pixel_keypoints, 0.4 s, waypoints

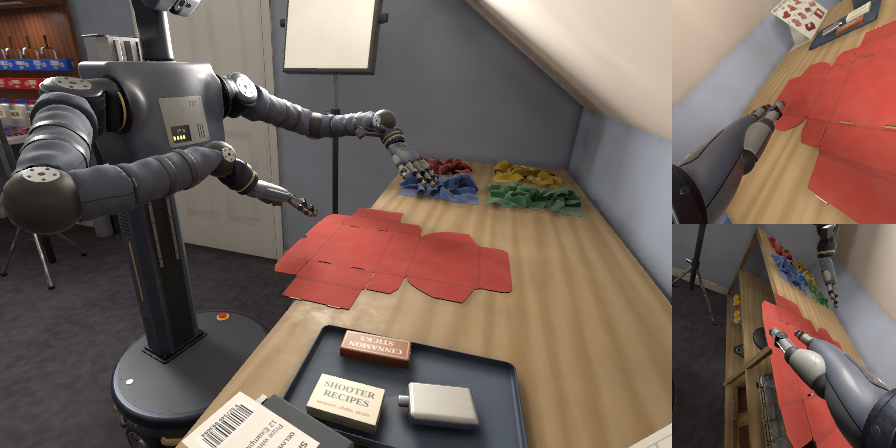R -142 8 911, 12 91 39, 81 -32 49, 41, tips 71 90 83, 27 142 99, 4 148 107, -16 136 106, -36 115 95. L 201 -102 1098, 8 97 24, -49 -17 86, 30, tips 56 -104 74, 27 -144 97, 5 -154 102, -17 -145 97, -39 -121 88. Base. Camera 1177, 0 -92 -39

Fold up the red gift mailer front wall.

R433442506433516509451506502t484514493i500502497m501505495r499509491l496508491 L568388513563447516576451510t498500500i501500500m500500500r500500500l499498498 B500500501
